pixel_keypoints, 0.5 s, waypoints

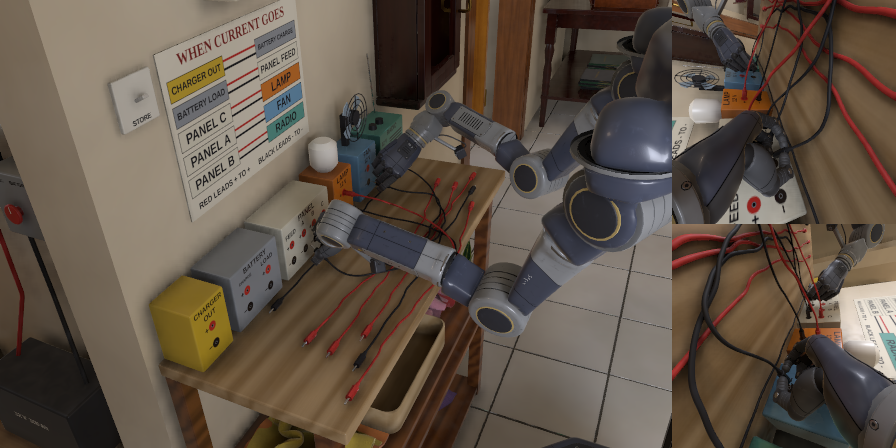R 109 -94 1528, -51 54 67, -44 50 -74, 1, tips 19 35 106, 19 58 108, 6 46 63, -10 43 56, -22 42 51. L -35 69 1303, -50 56 66, -44 50 -75, 0, tips 17 -36 106, 22 -57 109, 7 -46 62, -10 -43 55, -22 -42 50. Base. Camera 757, -7 -85 -52

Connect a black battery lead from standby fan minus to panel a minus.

R572401498546442499543446503t500508496i501492495m500500499r500501499l500500499 L515504507481557502485549503t502489494i499511493m500500500r500500501l500500500 B500500500
